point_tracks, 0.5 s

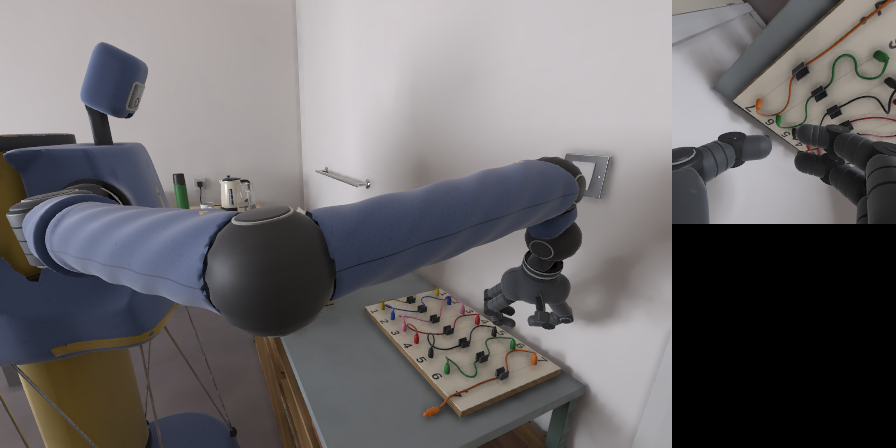R 403 212 689, 19 72 67, -93 -9 37, 23, tips 0 -24 159, 15 22 160, -15 22 160. Base. Camera 566, -1 -96 -29
0: (531.7, 287.7, 0.609)
1: (530.8, 321.9, 0.682)
2: (508.5, 317.9, 0.697)
3: (0.000, -0.024, 0.159)
4: (0.015, 0.022, 0.160)
5: (-0.015, 0.022, 0.160)
base: (0.000, 0.000, 0.000)

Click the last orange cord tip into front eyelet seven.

0: (472.1, 294.4, 0.595)
1: (480.7, 348.3, 0.626)
2: (460.4, 337.8, 0.658)
3: (0.000, -0.023, 0.158)
